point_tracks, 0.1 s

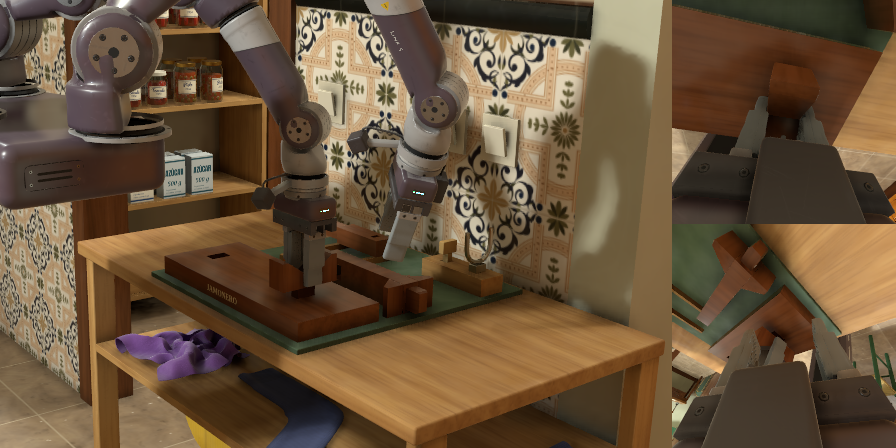R 80 19 1488, -26 81 53, 5 55 -83, 61. L -49 74 1569, -2 96 26, 62 22 -75, 36. Base. Camera 1445, 3 -96 -27
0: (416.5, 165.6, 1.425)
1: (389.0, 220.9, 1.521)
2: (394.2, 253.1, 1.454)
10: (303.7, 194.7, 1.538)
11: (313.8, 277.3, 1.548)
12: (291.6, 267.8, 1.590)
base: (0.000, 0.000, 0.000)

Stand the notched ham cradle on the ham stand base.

0: (416.5, 165.7, 1.424)
1: (388.9, 220.9, 1.521)
2: (394.0, 253.2, 1.454)
10: (302.5, 205.1, 1.543)
11: (309.6, 286.2, 1.558)
12: (293.0, 278.9, 1.590)
